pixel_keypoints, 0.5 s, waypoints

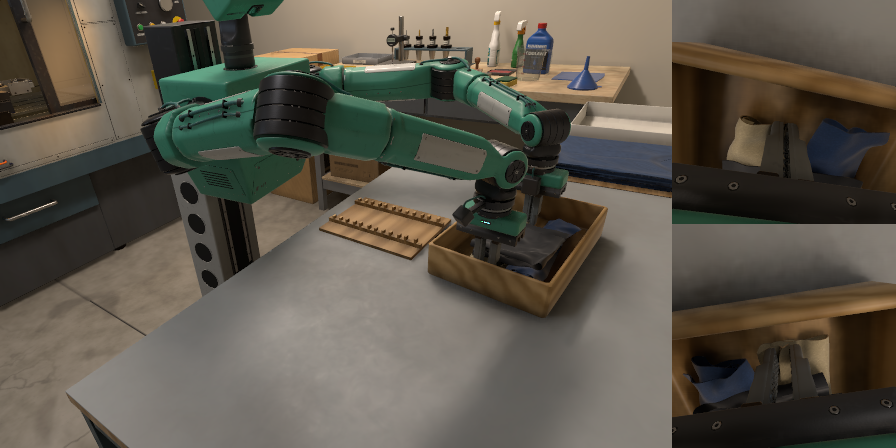R 288 81 841, 5 88 47, -77 -27 59, 13. L 438 -11 984, 7 88 47, 77 26 -59, 3. Base. Camera 514, -6 -88 -48

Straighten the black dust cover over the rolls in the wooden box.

R650479507649564509637558504 L700417500696492502689490498 B500500500
